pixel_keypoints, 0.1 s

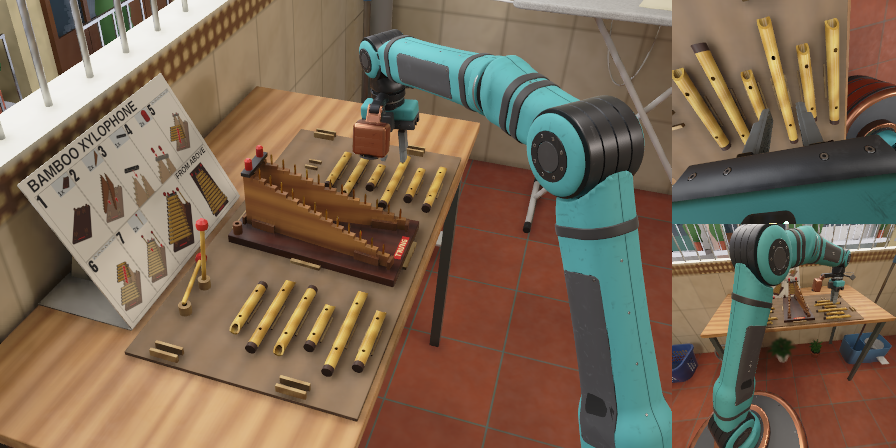R 122 -147 1498, 12 82 56, 94 9 -34, 32. Camera 1646, 0 -80 -60

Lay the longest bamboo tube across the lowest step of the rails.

R554328508547403508571405508
